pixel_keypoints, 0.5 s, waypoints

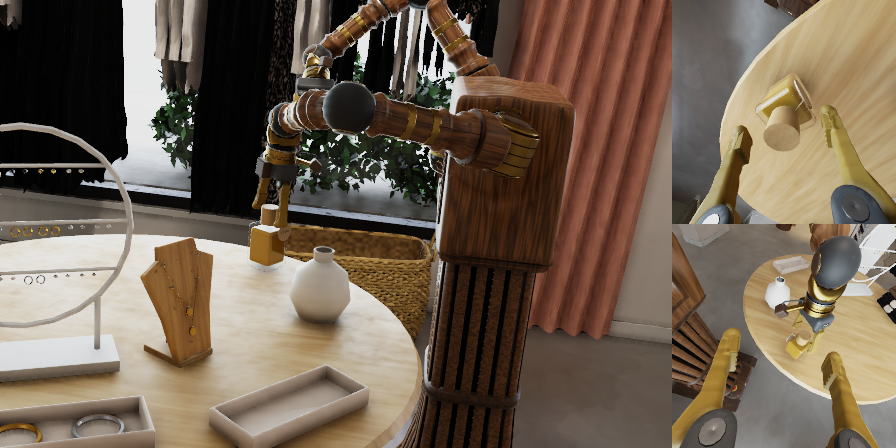R -51 -231 1908, -3 80 -60, -100 -6 -3, 100. L -143 -26 1822, -19 91 37, 53 42 -74, 85. Camera 674, 9 -95 -31

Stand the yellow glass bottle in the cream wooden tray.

R479292500503349500450344500 L452415494459496528410474472
